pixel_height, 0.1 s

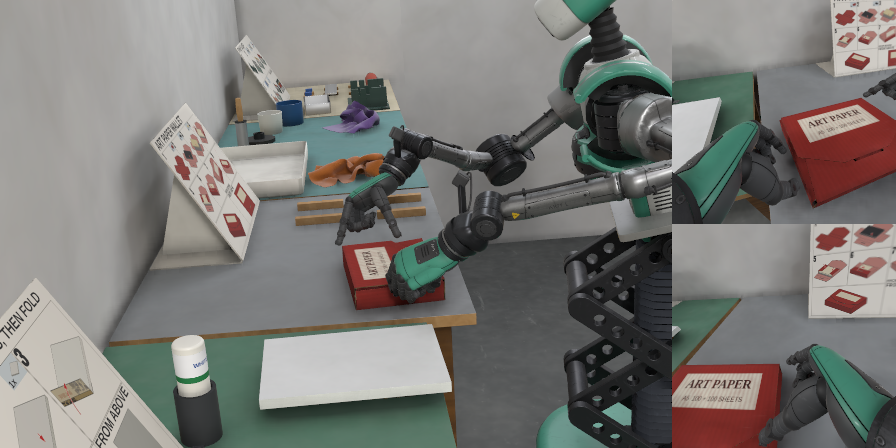R 13 565 1616, -2 75 -66, -98 10 14, 71, tips 15 -12 123, 15 104 124, 6 44 75, -10 40 66, -21 39 59. L 83 580 1371, -4 84 54, 100 -1 9, 25, tips 15 -19 125, 15 -75 126, 6 -44 74, -10 -40 66, -21 -39 60. Base. Camera 618, -3 31 95, 100 8 0

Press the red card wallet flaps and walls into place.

R366237049500500500499t500500500i500502500m500500500r500500500l500500501 L412288037500500500499t500500500i500501500m500500500r500500500l500500500 B500500500
